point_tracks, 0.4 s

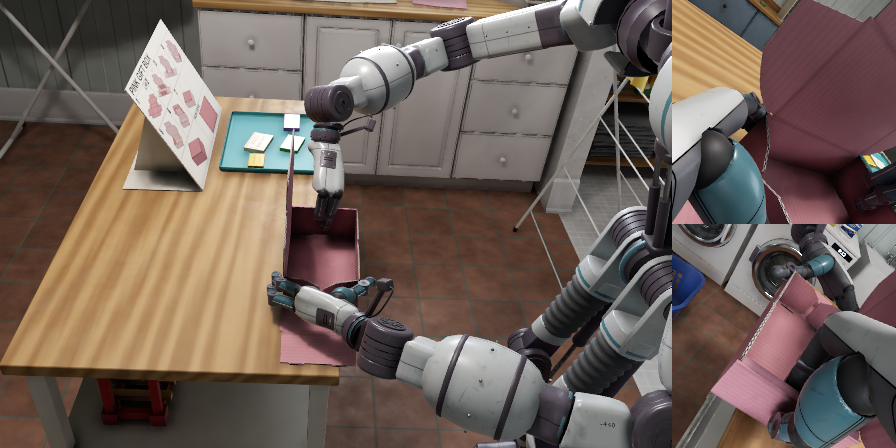R -25 -13 1467, -14 79 60, 0 60 -80, 0, tips 21 43 153, 24 74 155, 9 53 85. L -26 110 1305, 4 -33 94, 100 2 -3, 119, tips 22 34 140, 29 -149 140, 6 -150 141. Base. Camera 1772, 6 -79 -61
0: (331.2, 172.2, 1.396)
1: (324.0, 214.6, 1.476)
2: (323.9, 220.1, 1.459)
3: (0.021, 0.043, 0.153)
4: (0.024, 0.074, 0.155)
5: (0.009, 0.053, 0.085)
10: (318.0, 306.0, 1.191)
11: (356.8, 279.6, 1.302)
12: (286.6, 277.8, 1.307)
13: (0.022, 0.034, 0.140)
14: (0.029, -0.149, 0.140)
15: (0.006, -0.150, 0.141)
base: (0.000, 0.000, 0.000)

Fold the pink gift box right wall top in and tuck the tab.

0: (331.3, 175.7, 1.397)
1: (324.9, 217.7, 1.478)
2: (324.7, 223.2, 1.462)
3: (0.022, 0.047, 0.152)
4: (0.025, 0.064, 0.154)
5: (0.009, 0.054, 0.092)
10: (317.1, 306.1, 1.191)
11: (356.0, 279.7, 1.302)
12: (285.8, 277.9, 1.306)
13: (0.022, 0.034, 0.141)
14: (0.030, -0.149, 0.141)
